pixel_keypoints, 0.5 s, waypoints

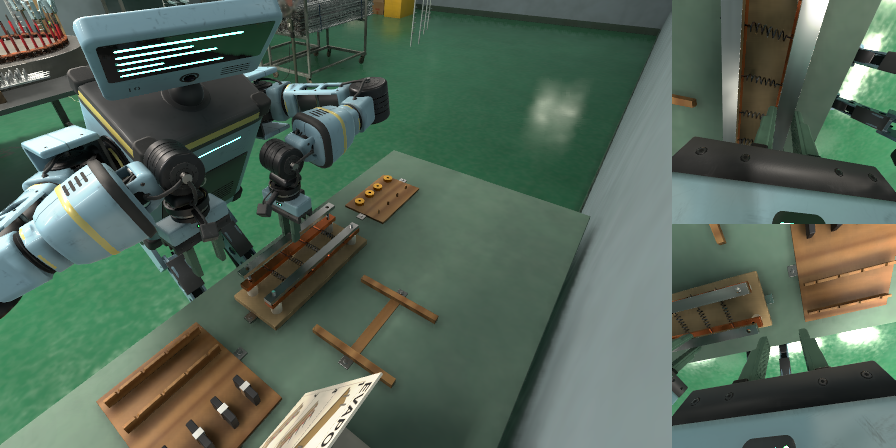R -242 72 679, 2 76 65, -62 52 -59, 42. L -110 24 874, 1 77 64, -78 -39 48, 22. Base. Camera 674, -2 -76 -65

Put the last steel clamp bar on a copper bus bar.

R355481500 L448459507450514503459522509 B500500500
